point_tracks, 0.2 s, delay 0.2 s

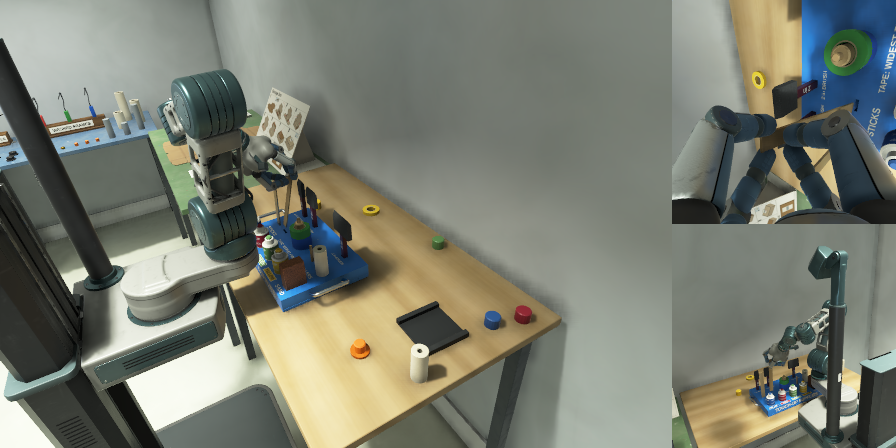R -137 -126 1073, 58 41 71, -81 17 56, 17, tips 0 -24 158, 12 0 152, 0 12 152, -26 0 157. Base. Camera 676, -8 -84 -53
0: (252.1, 152.5, 0.988)
1: (289.5, 174.6, 1.063)
2: (279.3, 177.8, 1.083)
3: (0.000, -0.024, 0.158)
4: (0.012, 0.000, 0.152)
5: (0.000, 0.012, 0.152)
6: (-0.026, 0.000, 0.157)
base: (0.000, 0.000, 0.000)

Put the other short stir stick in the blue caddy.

0: (251.6, 158.7, 0.998)
1: (286.6, 180.7, 1.077)
2: (280.7, 182.4, 1.090)
3: (-0.001, -0.016, 0.154)
4: (0.011, 0.000, 0.152)
5: (0.000, 0.011, 0.152)
6: (-0.010, 0.004, 0.150)
